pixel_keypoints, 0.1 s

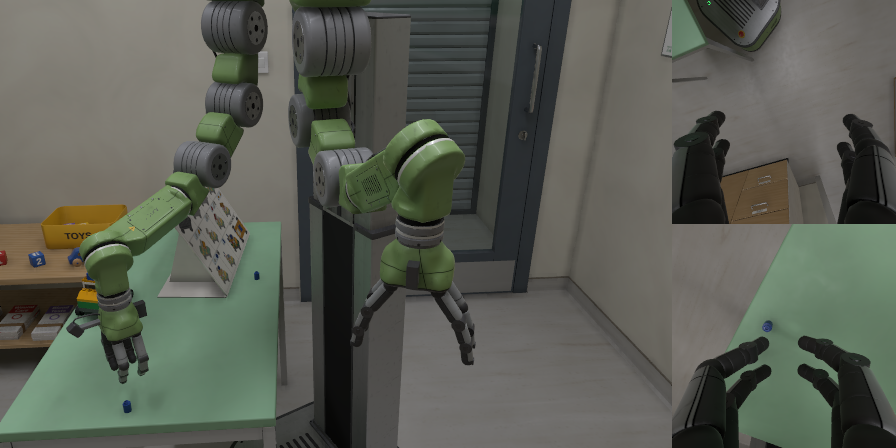R -419 287 1116, 0 91 41, -63 -32 71, 32, tips 19 -24 147, 18 24 147, -18 24 147, -18 -24 147. L 105 156 754, 0 92 39, 96 10 -26, 126, tips 18 74 147, 18 -74 147, -18 -74 147, -18 74 147. Base. Camera 1507, 0 -92 -40

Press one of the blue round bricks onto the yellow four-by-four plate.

R287654491303739491289719490t500500500i500500500m500500500r500499500 L580552500 B500500500
